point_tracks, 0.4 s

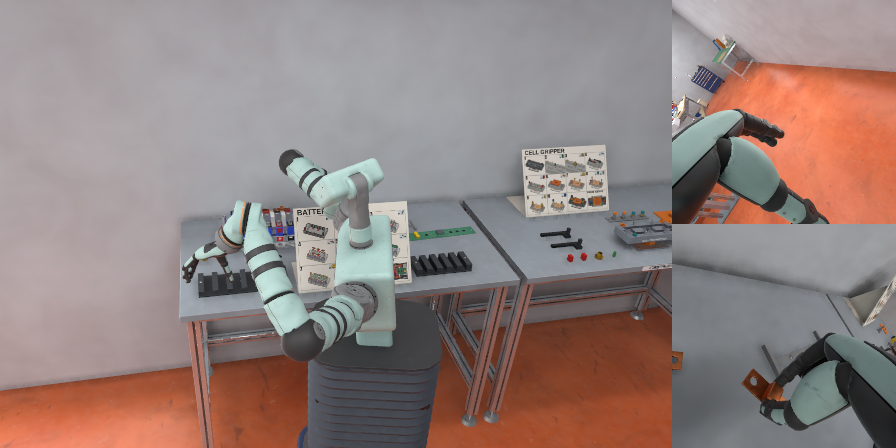R 85 -11 2362, -4 85 52, 79 -29 54, 8, tips 13 24 104, 13 52 105, 5 37 53. L -298 127 1364, -4 85 52, 100 6 -2, 81, tips 13 10 103, 18 -89 104, 3 -90 105. Base. Camera 1287, 4 -85 -52
0: (357.4, 194.6, 2.300)
1: (353.0, 221.3, 2.355)
2: (358.3, 219.3, 2.370)
3: (0.013, 0.024, 0.104)
4: (0.013, 0.052, 0.105)
5: (0.005, 0.037, 0.053)
10: (205.4, 234.0, 1.301)
11: (230.3, 278.2, 1.363)
12: (188.0, 275.6, 1.364)
13: (0.013, 0.010, 0.103)
14: (0.018, -0.089, 0.104)
15: (0.003, -0.090, 0.105)
base: (0.000, 0.000, 0.000)

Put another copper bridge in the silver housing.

0: (357.6, 193.0, 2.297)
1: (353.9, 219.6, 2.354)
2: (357.7, 218.2, 2.364)
3: (0.014, 0.034, 0.102)
4: (0.015, 0.042, 0.102)
10: (205.2, 233.9, 1.302)
11: (230.2, 278.1, 1.363)
12: (187.9, 275.5, 1.365)
